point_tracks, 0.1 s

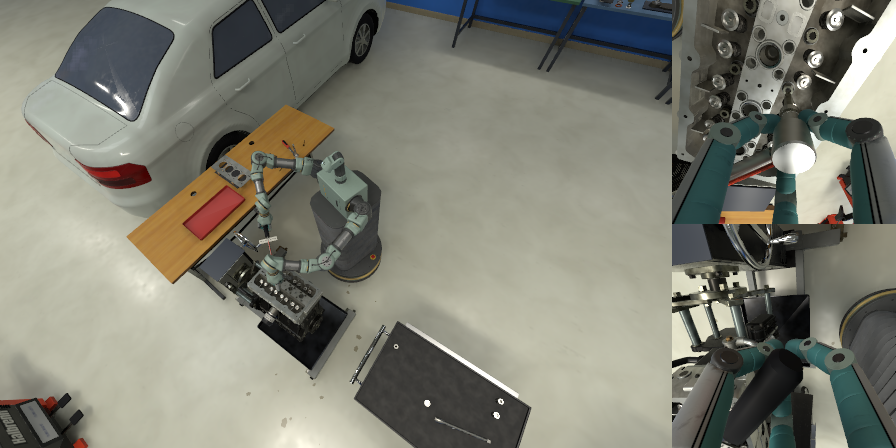R -454 33 1830, -11 62 78, 94 -20 29, 3, tips 0 -9 147, 9 5 146, -9 1 146. L -331 341 1592, -1 61 79, 30 76 -58, 15, tips 0 24 145, 10 -5 145, -10 -3 146. Base. Camera 2515, -9 -49 -87
0: (263.9, 216.2, 1.737)
1: (263.8, 228.4, 1.826)
2: (267.4, 227.6, 1.833)
3: (0.000, -0.009, 0.147)
4: (0.009, 0.005, 0.146)
5: (-0.009, 0.001, 0.146)
10: (273.3, 273.1, 1.497)
11: (277.2, 285.7, 1.582)
12: (276.1, 280.4, 1.602)
13: (0.000, 0.024, 0.145)
14: (0.010, -0.005, 0.145)
15: (-0.010, -0.003, 0.146)
base: (0.000, 0.000, 0.000)

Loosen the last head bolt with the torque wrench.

0: (274.8, 214.6, 1.744)
1: (274.5, 226.2, 1.837)
2: (277.6, 226.0, 1.840)
3: (0.000, 0.001, 0.141)
5: (-0.010, -0.004, 0.145)
10: (273.6, 272.9, 1.497)
11: (277.1, 286.6, 1.577)
12: (276.9, 279.2, 1.605)
13: (-0.001, -0.012, 0.123)
14: (-0.017, 0.015, 0.121)
15: (0.019, 0.022, 0.116)
